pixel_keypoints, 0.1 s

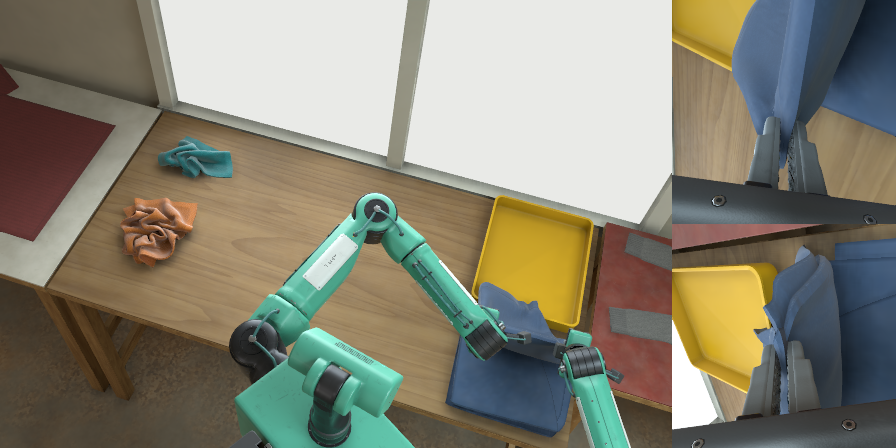R 567 302 1784, 14 -2 99, -24 97 5, 7. L 362 249 1811, 15 -3 99, -24 97 6, 8. Base. Camera 1780, 3 -59 -81

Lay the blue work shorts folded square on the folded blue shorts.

R737703501729680501726692501 L645666501642657501644645501 B500500500
